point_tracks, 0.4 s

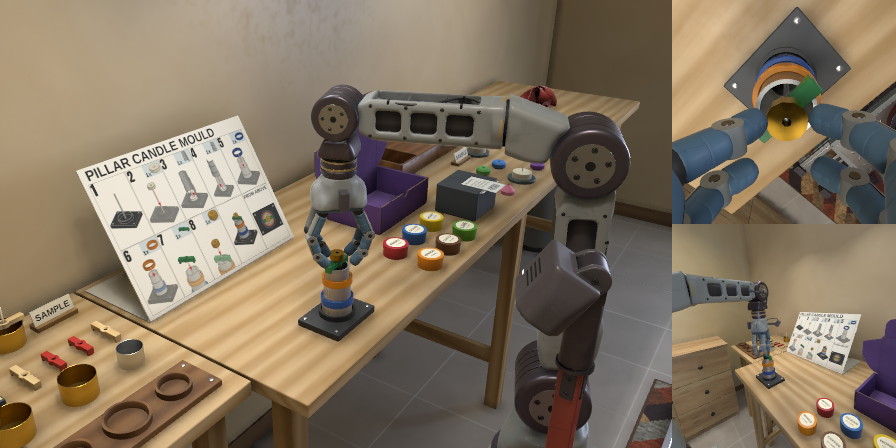R 3 51 1160, -1 90 43, 98 -8 19, 24, tips 17 -17 147, 18 23 146, -18 25 146, -18 -25 147. Base. Camera 695, 0 -90 -43
0: (337.5, 188.7, 1.108)
1: (324.4, 253.8, 1.156)
2: (349.2, 251.5, 1.164)
3: (0.017, -0.017, 0.147)
4: (0.018, 0.023, 0.146)
5: (-0.018, 0.025, 0.146)
6: (-0.018, -0.025, 0.147)
base: (0.000, 0.000, 0.000)

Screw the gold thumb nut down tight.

0: (337.7, 188.5, 1.108)
1: (319.2, 254.0, 1.154)
2: (354.9, 250.8, 1.166)
3: (0.018, -0.030, 0.146)
4: (0.018, 0.031, 0.147)
5: (-0.018, 0.033, 0.146)
6: (-0.018, -0.032, 0.147)
